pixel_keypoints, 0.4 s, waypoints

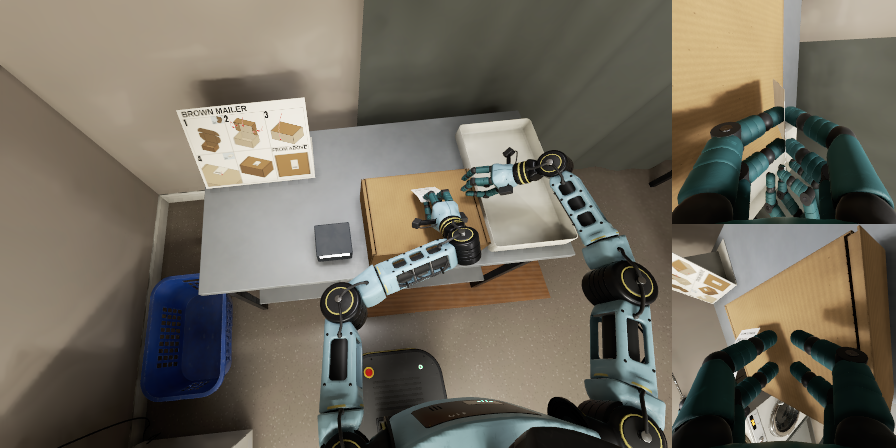R 398 -116 940, -66 13 74, 72 39 57, 12, tips 18 -14 131, 19 14 131, -19 14 131, -19 -14 131. L 276 -71 891, -6 -55 83, -8 -83 -55, 0, tips 19 6 130, 19 -5 130, -19 -4 130, -19 7 130. Base. Camera 1060, -3 -37 -93

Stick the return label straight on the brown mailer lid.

R666428503621437500628447506t500500500i500501500m500500500r500500500 L608503524593465522593473521t500491495i500511494m500513493r500485492 B500500500
